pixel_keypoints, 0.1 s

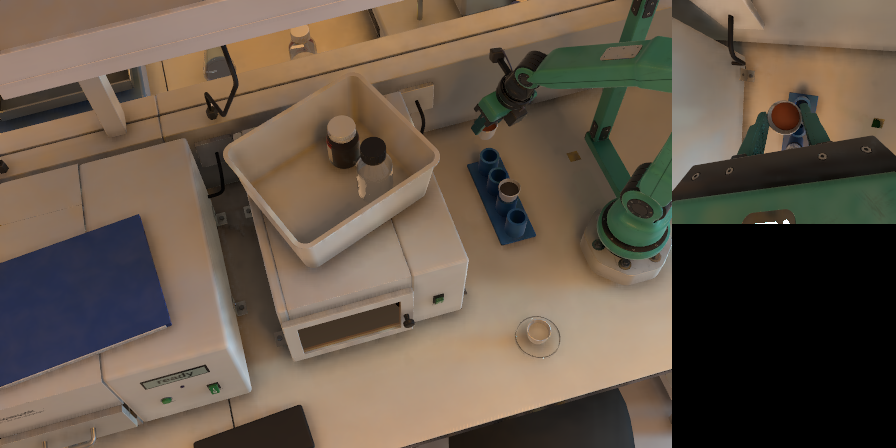R 312 -209 1607, -20 32 93, 82 -46 33, 44. Camera 1478, -8 -51 -86

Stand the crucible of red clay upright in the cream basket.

R658282462623338463643317464
